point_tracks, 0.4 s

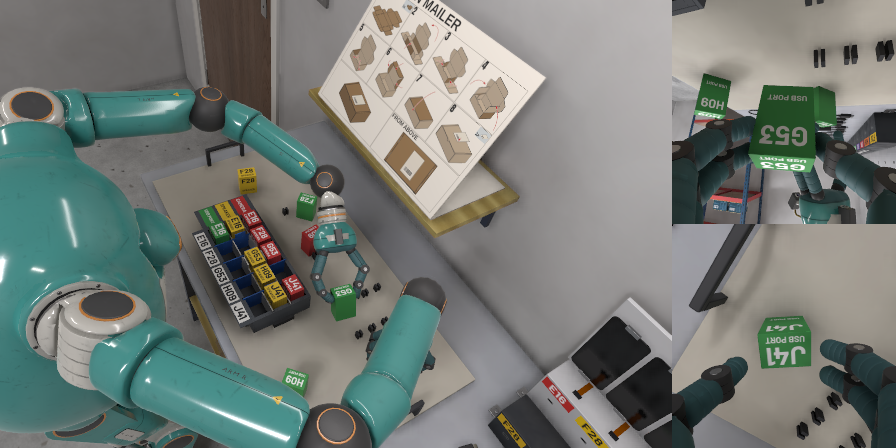R 118 272 966, -9 64 76, -94 -30 14, 57, tips 0 -38 145, 12 36 147, -12 36 147. L 13 144 1016, 13 99 -5, 96 -12 24, 40, tips 0 29 145, 12 -28 146, -12 -28 146. Base. Camera 990, 10 -65 -76
0: (407.5, 332.4, 0.875)
1: (413.7, 368.1, 0.960)
2: (376.3, 354.7, 0.971)
3: (0.000, -0.038, 0.145)
4: (0.012, 0.036, 0.147)
5: (-0.012, 0.036, 0.147)
10: (333.5, 235.0, 1.022)
11: (355.0, 290.3, 1.023)
12: (327.3, 294.7, 1.009)
13: (0.000, 0.029, 0.145)
14: (0.012, -0.028, 0.146)
15: (-0.012, -0.028, 0.146)
base: (0.000, 0.000, 0.000)

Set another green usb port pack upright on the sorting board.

0: (407.4, 332.7, 0.874)
1: (413.6, 368.4, 0.960)
2: (376.3, 355.0, 0.971)
10: (337.6, 232.9, 1.052)
11: (361.5, 285.3, 1.039)
12: (341.8, 290.2, 1.026)
13: (0.000, 0.016, 0.142)
14: (0.012, -0.018, 0.144)
15: (-0.012, -0.018, 0.144)
